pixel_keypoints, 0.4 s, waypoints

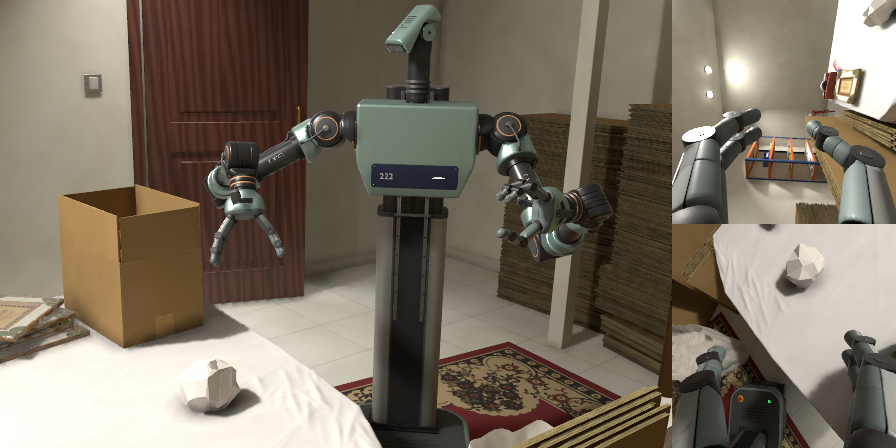R -196 68 1578, 9 96 -28, -99 12 9, 126, tips 0 -75 146, 12 74 147, -12 74 146. L 313 -16 1306, -84 9 -53, -4 97 23, 50, tips 0 34 146, 12 -33 146, -12 -33 147. Camera 679, 3 -97 -24

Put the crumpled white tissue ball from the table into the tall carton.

R388542450423614437353623427t500500500i500500500m500500500 L712478500666515501670456500t500500500i500500500m500500500
